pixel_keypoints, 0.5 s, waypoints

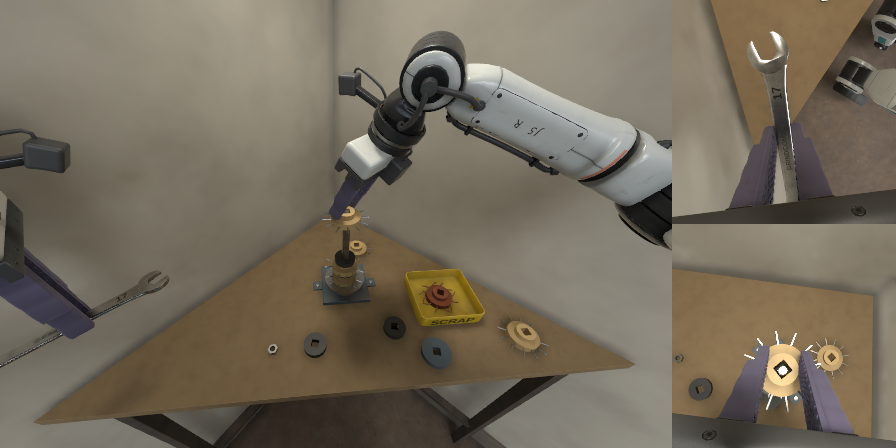R 15 -33 467, -34 50 80, 66 -48 58, 33. L -327 118 306, 0 77 64, 71 45 -54, 17. Base. Camera 507, 0 -77 -64

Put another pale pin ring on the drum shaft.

R529477634503525633509518589 L153540497240648514238632484 B500500500
